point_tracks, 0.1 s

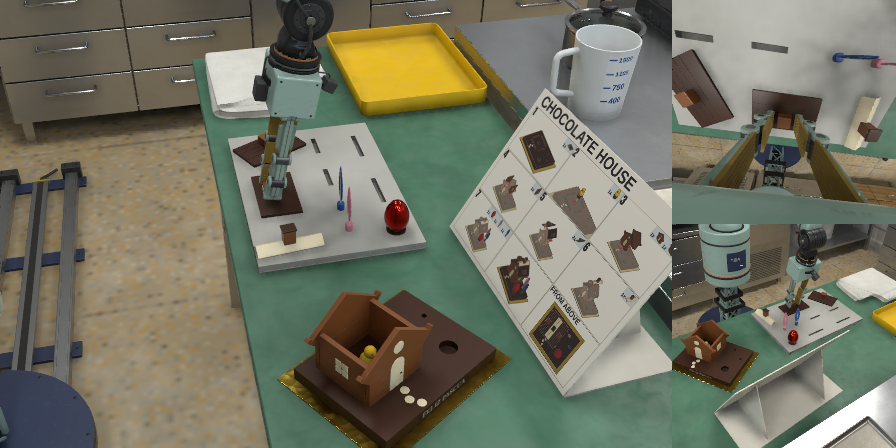R -121 -82 1524, -20 81 55, 22 59 -78, 41. Camera 909, 0 -80 -61
0: (281.4, 123.4, 1.458)
1: (268.2, 170.5, 1.548)
2: (273.4, 188.3, 1.500)

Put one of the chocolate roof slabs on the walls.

0: (281.3, 123.6, 1.458)
1: (268.5, 171.5, 1.546)
2: (273.2, 187.5, 1.503)
